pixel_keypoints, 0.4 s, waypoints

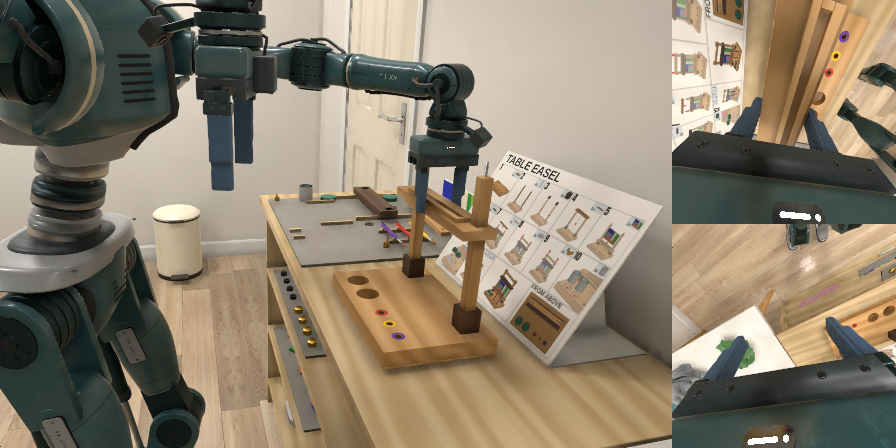R -110 -64 568, -4 94 33, 1 -33 94, 110. L 182 -35 933, -3 94 33, -96 6 -26, 57. Base. Camera 483, 4 -94 -33

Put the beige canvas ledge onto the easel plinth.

R395235500 L604427524580524525613521522 B500500500
